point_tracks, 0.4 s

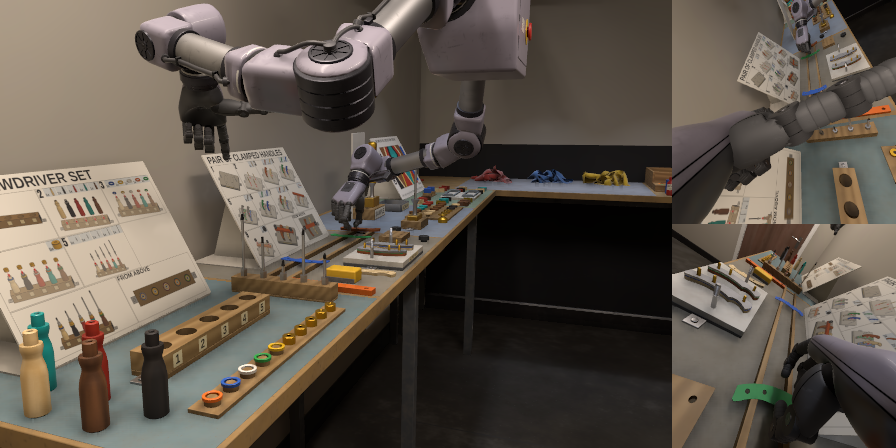R 44 14 1681, 0 98 18, -57 14 -81, 17, tips 15 24 109, 23 69 110, 5 43 74, -11 40 66, -27 38 59. L -210 -105 1009, 3 100 1, 14 0 -99, 76, tips 122 -1 32, 30 -143 97, 5 -40 64, -11 -38 59, -27 -36 55. Base. Camera 1196, 0 -98 -18
0: (350.4, 186.7, 1.660)
1: (353.8, 227.0, 1.696)
2: (346.7, 229.0, 1.666)
3: (0.015, 0.024, 0.109)
4: (0.023, 0.069, 0.110)
5: (0.005, 0.043, 0.074)
6: (-0.011, 0.040, 0.066)
7: (-0.027, 0.038, 0.059)
10: (211.9, 93.2, 1.008)
11: (212.3, 159.5, 0.961)
12: (215.9, 165.1, 1.056)
13: (0.122, -0.001, 0.032)
14: (0.030, -0.143, 0.097)
15: (0.005, -0.040, 0.064)
16: (-0.011, -0.038, 0.059)
17: (-0.027, -0.036, 0.055)
base: (0.000, 0.000, 0.000)

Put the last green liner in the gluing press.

0: (350.1, 195.2, 1.664)
1: (353.4, 235.2, 1.700)
2: (346.3, 237.3, 1.670)
7: (-0.027, 0.038, 0.060)
14: (0.031, -0.143, 0.097)
16: (-0.011, -0.037, 0.059)
17: (-0.027, -0.035, 0.055)
